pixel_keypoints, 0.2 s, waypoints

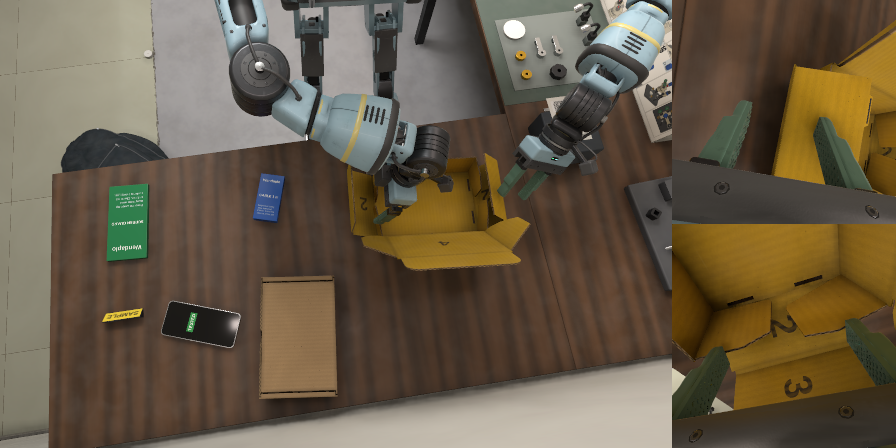R 91 -62 975, -33 30 90, 2 95 -31, 103. L 382 -69 974, -39 71 58, -87 -8 -49, 56. Base. Camera 1008, 1 -26 -96

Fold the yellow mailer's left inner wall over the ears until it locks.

R566423509540420507543494509 L703384496654448495678454496 B500500500
